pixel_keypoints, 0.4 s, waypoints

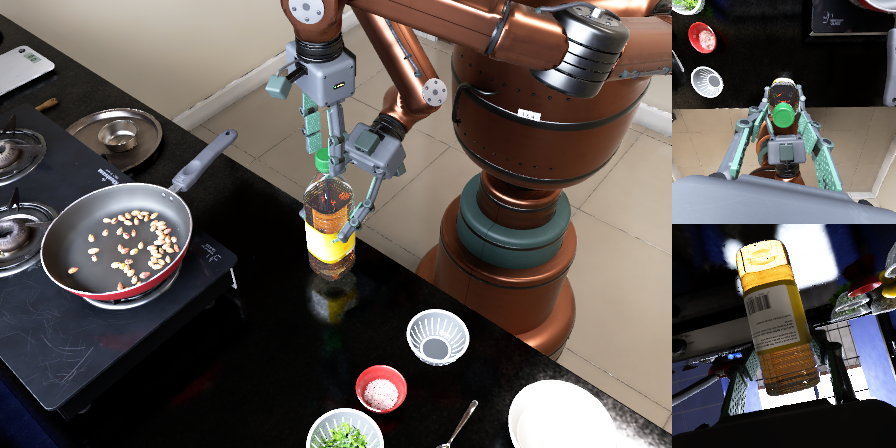R -15 -7 1088, -55 82 -16, 78 44 -44, 73. L -17 -114 977, 3 67 74, -54 -61 58, 56. Camera 924, -3 -68 -74

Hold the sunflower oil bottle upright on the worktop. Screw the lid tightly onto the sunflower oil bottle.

R528403491471470490510502492 L499262457488344462515384460
